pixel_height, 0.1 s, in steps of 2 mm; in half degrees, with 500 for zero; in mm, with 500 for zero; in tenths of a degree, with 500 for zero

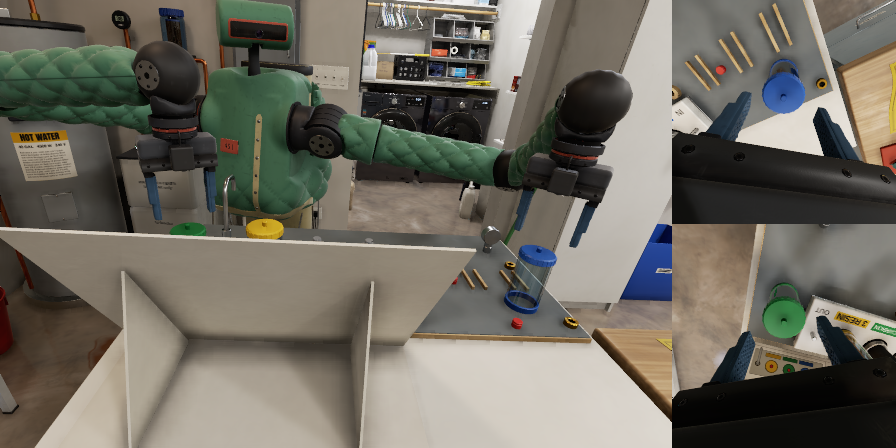R -241 248 554, 0 100 -1, 86 0 52, 74. L 374 246 539, 0 100 0, 78 0 -62, 74. Base. Camera 1314, 3 43 90, 100 -6 0

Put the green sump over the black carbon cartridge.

R186216524501499500500 L546230534500500500500 B500500500
